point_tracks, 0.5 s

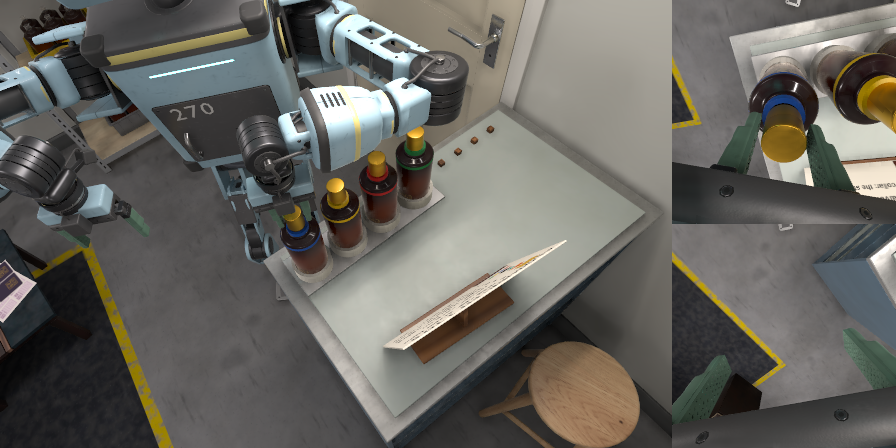R -424 22 791, 14 51 85, 98 -18 -5, 110. L -83 -13 812, 14 51 85, 97 -24 -2, 44. Base. Camera 910, -14 -51 -85
0: (69.7, 199.4, 0.689)
1: (80.2, 240.5, 0.794)
2: (145.3, 228.2, 0.787)
10: (276.7, 179.5, 0.710)
11: (308.6, 212.2, 0.812)
12: (276.9, 220.2, 0.813)
base: (0.000, 0.000, 0.000)

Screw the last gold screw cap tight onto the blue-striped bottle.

0: (69.6, 199.1, 0.689)
1: (80.1, 240.3, 0.794)
2: (145.2, 228.0, 0.787)
10: (276.7, 179.0, 0.709)
11: (297.5, 202.2, 0.826)
12: (287.5, 229.8, 0.796)
